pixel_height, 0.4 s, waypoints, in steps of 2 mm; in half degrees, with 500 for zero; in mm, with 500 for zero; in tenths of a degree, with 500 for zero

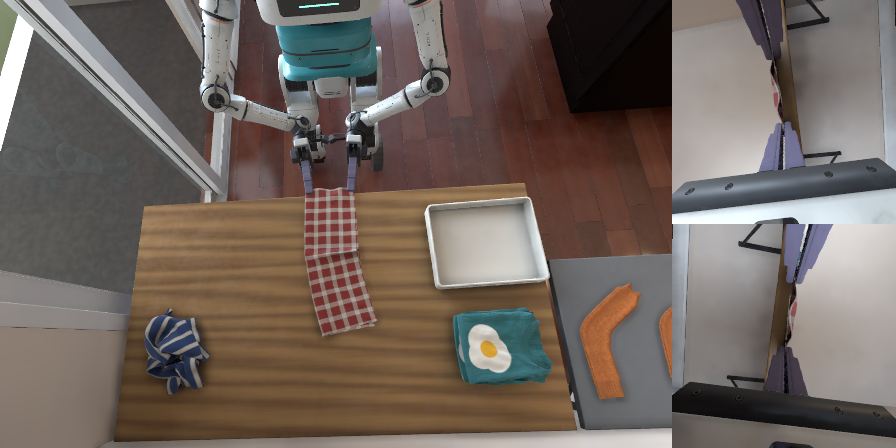R -164 1098 461, 16 -5 -99, -1 -100 5, 3. L -28 1099 466, -9 -5 -99, -1 100 -5, 4. Base. Camera 1899, -7 95 30, 100 7 0

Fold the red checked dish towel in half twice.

R308191401500500500501 L350188401500500500497
